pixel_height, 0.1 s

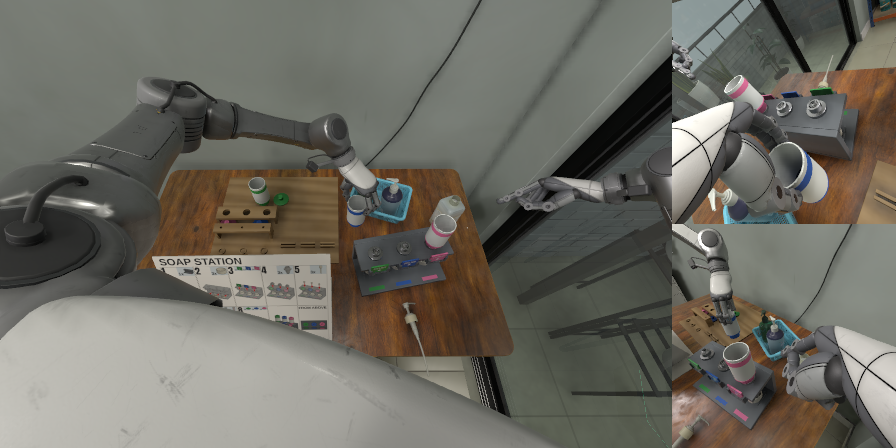R 452 546 355, -48 82 -32, -43 10 90, 0, tips 27 85 103, 30 114 134, 5 43 70, -11 40 63. L 63 652 471, 0 100 1, -84 -1 55, 50, tips 13 -17 134, 26 -83 135, 7 -83 135, -11 -45 61. Base. Head 22 58. Camera 847, 0 85 53, 100 0 0

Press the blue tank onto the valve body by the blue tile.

R523217300t500500499i500504498m500500500r500500501 L371207220499503500485t501478496i498511498m500510497r500499499 B500500500
